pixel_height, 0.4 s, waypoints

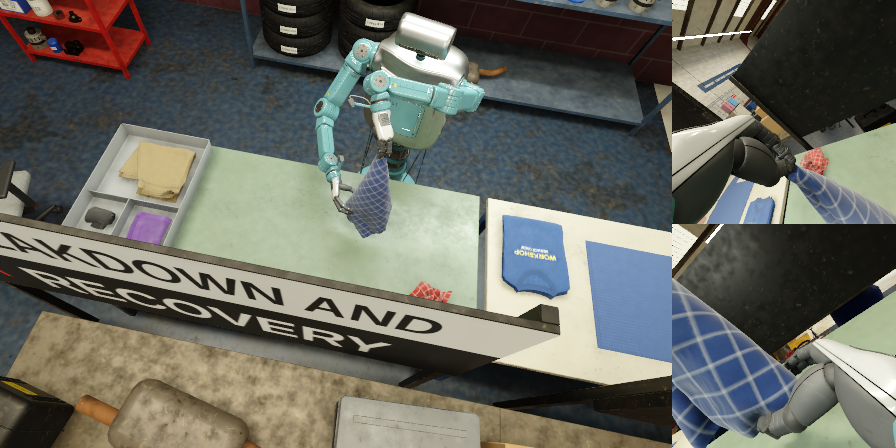R 148 1411 838, 85 17 -50, -50 1 -86, 66, tips 15 6 125, 21 87 126, 4 87 125. L 202 1052 821, 7 97 -23, -30 24 92, 0, tips 15 -49 121, 22 -56 126, 4 -49 122. Base. Camera 1585, 4 89 46, 100 -5 0

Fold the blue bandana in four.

R354202174500500500483t500510500i500493500m500491500 L380152533t504477486i497524488m500505498 B500500500
